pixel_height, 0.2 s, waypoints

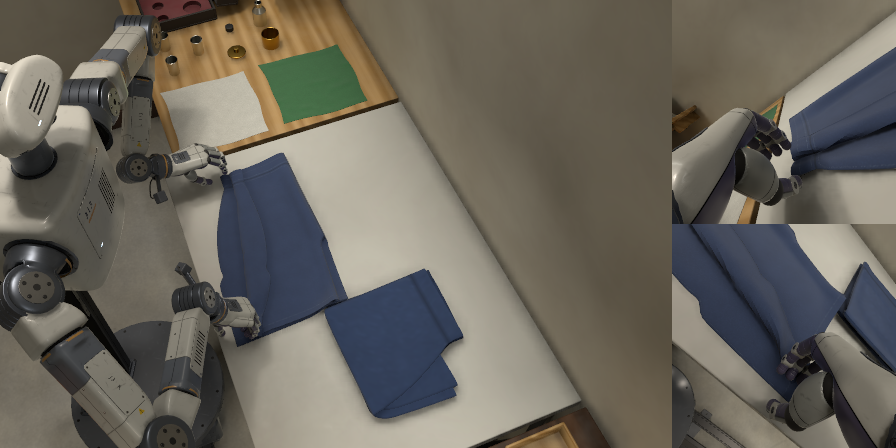R -260 1527 738, -18 98 -11, 84 21 49, 34, tips 15 22 124, 21 71 125, 4 71 126, -13 71 122, -28 74 109. L -336 1510 1167, 43 87 22, -78 49 -40, 34, tips 15 -22 125, 21 -71 126, 4 -71 125, -12 -71 121, -28 -73 110. Base. Camera 1559, -1 83 56, 100 1 0

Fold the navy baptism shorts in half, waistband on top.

R231327032500500500500t499499501i500500500m500500500r500500500l500500500 L214174049500500499501t500500500i500500499m500500500r500501501l500500500 B500500500
